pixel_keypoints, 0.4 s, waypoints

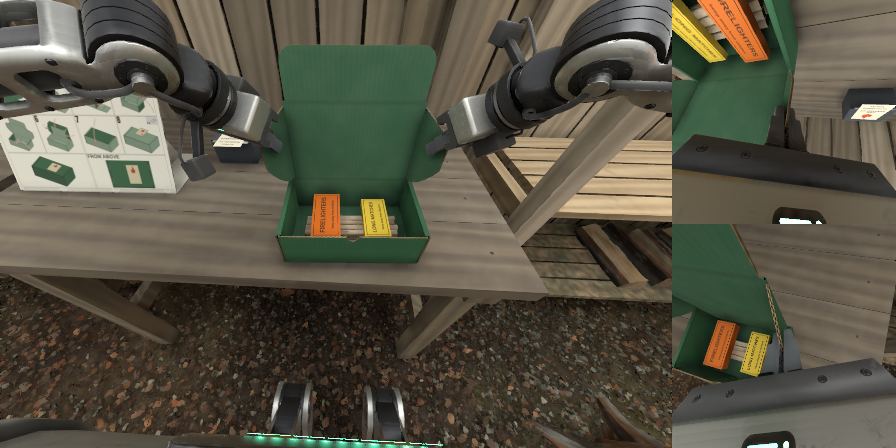R 174 -133 389, -26 6 96, 91 -31 27, 2. L -111 -139 393, 30 7 95, -89 -35 30, 2. Base. Head 3 48. Camera 1210, 0 -66 -75

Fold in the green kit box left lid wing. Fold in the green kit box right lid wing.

R647329465578387484607383486 L418330471442384486451385501 B500500500 E500499
